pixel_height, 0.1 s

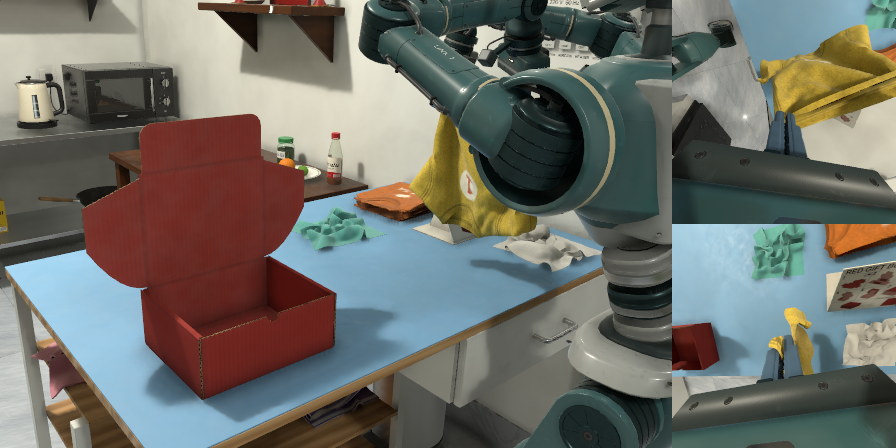R 229 195 1363, -24 96 11, 68 9 72, 3. L 366 181 1208, 18 94 30, -28 -24 93, 3. Base. Camera 570, 1 33 94, 100 -3 0

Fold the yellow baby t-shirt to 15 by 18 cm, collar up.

R437101374500500500497 L521108388500500500497 B500500500
